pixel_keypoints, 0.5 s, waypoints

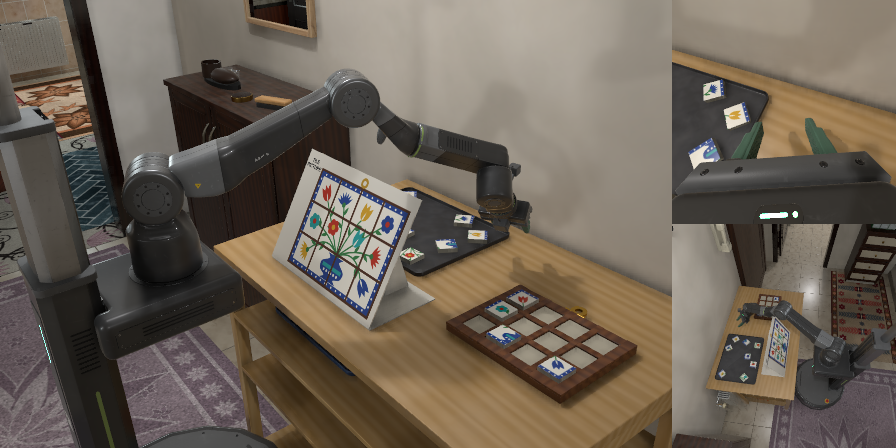R 432 4 1634, 40 36 84, 86 17 -48, 60. Base. Camera 854, -6 -89 -45

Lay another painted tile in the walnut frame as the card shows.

R626432603616457596646460605
